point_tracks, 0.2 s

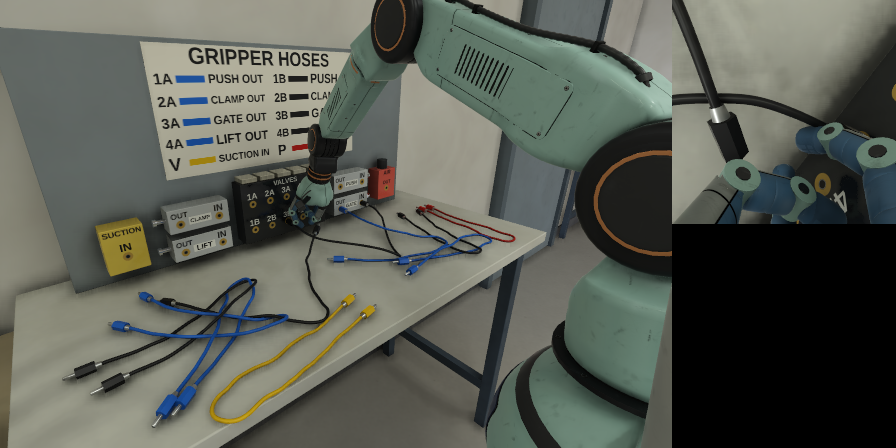R -76 1 960, -22 77 60, -60 -59 54, 30, tips 0 28 102, 16 9 145, -20 11 147. Base. Camera 413, -1 -93 -37
0: (315.3, 187.0, 0.888)
1: (312.3, 229.0, 0.946)
2: (302.0, 218.1, 0.973)
3: (0.000, 0.028, 0.102)
4: (0.016, 0.009, 0.145)
5: (-0.020, 0.011, 0.147)
base: (0.000, 0.000, 0.000)

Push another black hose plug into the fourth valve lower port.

0: (315.8, 179.3, 0.875)
1: (313.3, 222.8, 0.933)
2: (303.1, 211.2, 0.963)
4: (0.019, 0.011, 0.147)
